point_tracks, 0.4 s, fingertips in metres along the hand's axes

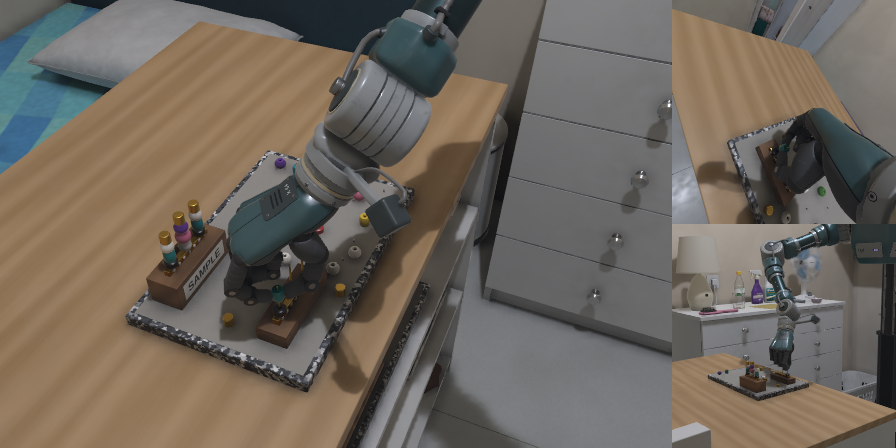R -60 76 672, 1 74 68, -97 16 -16, 2, tips 18 33 107, 19 57 108, 6 43 69, -10 41 62, -21 40 56. Base. Camera 571, -1 -73 -68
0: (266.0, 209.2, 0.590)
1: (286.2, 295.5, 0.673)
2: (265.0, 299.5, 0.670)
3 thumb: (0.018, 0.033, 0.107)
4 index: (0.019, 0.057, 0.108)
5 middle: (0.006, 0.043, 0.069)
6 ring: (-0.010, 0.041, 0.062)
7 little: (-0.021, 0.040, 0.056)
base: (0.000, 0.000, 0.000)

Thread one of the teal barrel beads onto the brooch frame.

0: (267.3, 219.3, 0.598)
1: (286.0, 303.6, 0.681)
2: (266.9, 307.2, 0.678)
3 thumb: (0.018, 0.035, 0.105)
4 index: (0.019, 0.055, 0.107)
5 middle: (0.006, 0.043, 0.070)
6 ring: (-0.011, 0.041, 0.062)
